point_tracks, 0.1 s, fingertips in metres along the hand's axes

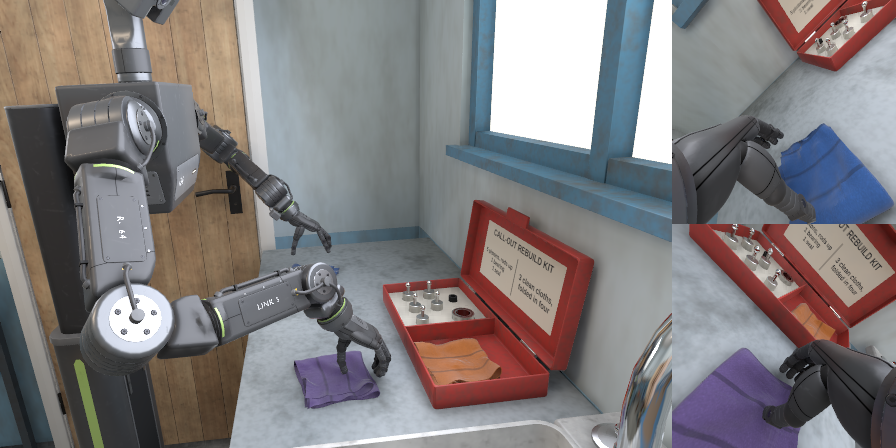R 45 264 823, -3 96 27, 98 -2 18, 46, tips 12 10 104, 17 69 105, 3 69 105, -10 69 102, -23 71 92. L -72 76 1274, 5 96 28, -99 8 -8, 81, tips 12 11 103, 18 -89 104, 3 -89 105, -11 -90 102, -23 -87 86. Base. Camera 514, -5 -96 -28
0: (362.3, 306.8, 0.790)
1: (341.6, 367.4, 0.817)
2: (376.5, 364.5, 0.829)
3 thumb: (0.012, 0.010, 0.104)
4 index: (0.017, 0.069, 0.105)
5 middle: (0.003, 0.069, 0.105)
6 ring: (-0.010, 0.069, 0.102)
7 little: (-0.023, 0.071, 0.092)
10: (307.0, 209.1, 1.240)
11: (292.3, 251.1, 1.270)
12: (327.4, 248.2, 1.278)
13 thumb: (0.012, 0.011, 0.103)
14 index: (0.018, -0.089, 0.104)
15 middle: (0.003, -0.089, 0.105)
16 ring: (-0.011, -0.090, 0.102)
17 little: (-0.023, -0.087, 0.086)
base: (0.000, 0.000, 0.000)

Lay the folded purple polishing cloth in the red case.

0: (362.2, 307.5, 0.791)
1: (341.5, 368.0, 0.818)
2: (376.5, 365.2, 0.830)
5 middle: (0.003, 0.068, 0.105)
10: (307.0, 209.2, 1.240)
11: (292.3, 251.2, 1.270)
12: (327.4, 248.3, 1.278)
13 thumb: (0.013, 0.011, 0.103)
15 middle: (0.003, -0.090, 0.105)
17 little: (-0.023, -0.088, 0.086)
